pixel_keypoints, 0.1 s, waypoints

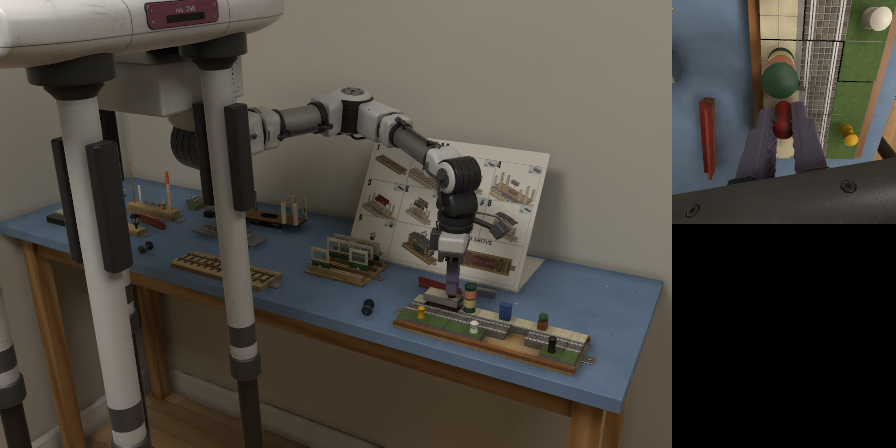R 224 120 1306, 1 93 36, -29 35 -89, 14. Base. Camera 655, -2 -93 -36

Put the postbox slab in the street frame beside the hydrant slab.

R618508503615590499614597508 B500500500
